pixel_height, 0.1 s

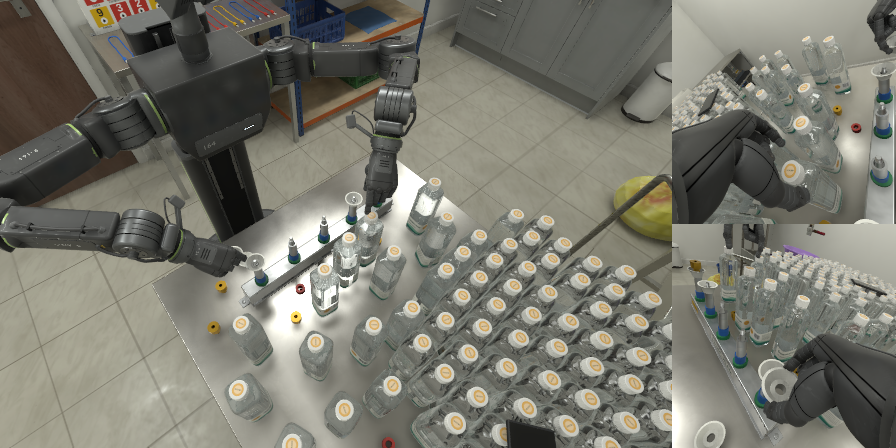R -207 642 356, 13 92 38, 94 0 -33, 18, tips 12 17 104, 14 58 105, 6 37 53, -8 33 49, -18 34 43. L 84 573 468, -14 99 0, 3 0 100, 36, tips 13 -6 104, 12 -73 105, 5 -37 63, -8 -34 55, -18 -32 50. Base. Camera 823, 2 82 57, 100 -3 0

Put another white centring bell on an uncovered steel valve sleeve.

R266236196501508499485t501512498i501489497m500501499r500501499l500500500 L366198249500500500501t500501501i500500500m500500500r499500500l500500499 B500500500
